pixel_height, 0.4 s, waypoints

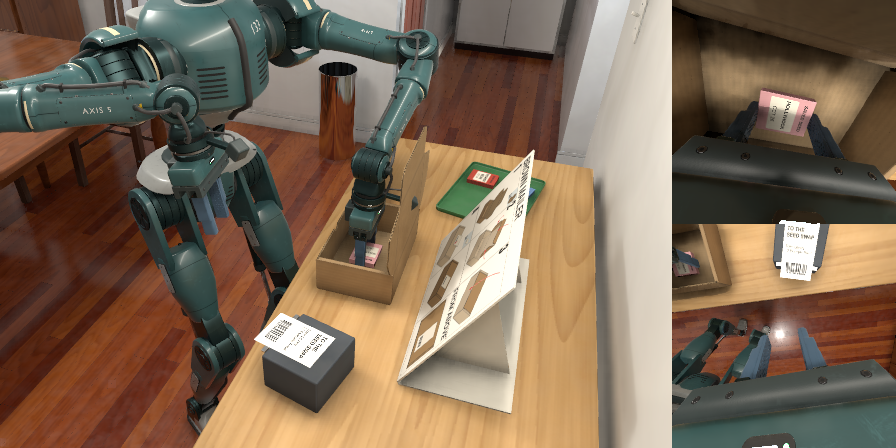R -190 575 809, 17 98 -5, -22 -1 -98, 39. L 71 804 1018, -1 100 0, -32 0 -95, 67. Base. Camera 831, 1 59 81, 100 -1 0

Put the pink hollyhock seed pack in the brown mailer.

R215218256500500500501 L364253019500500500490 B500500500
